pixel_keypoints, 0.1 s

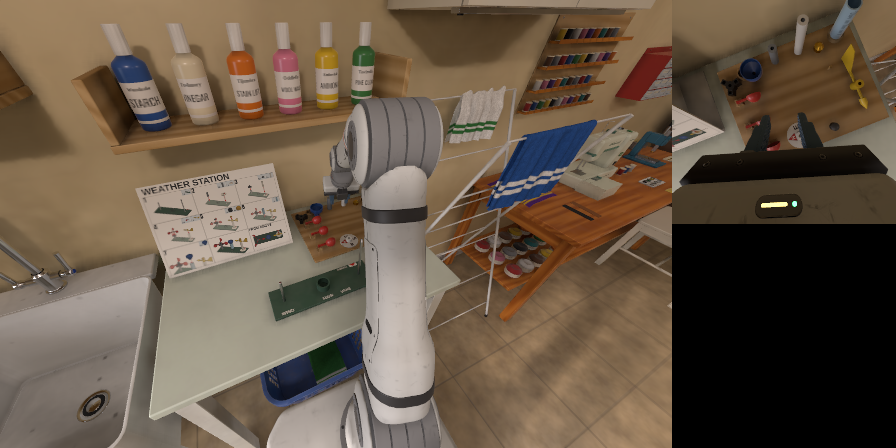R 11 -85 855, -5 41 91, 99 -8 9, 39. Base. Camera 660, 0 -76 -65

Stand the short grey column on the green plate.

R500431574491459565506457565 B500500500
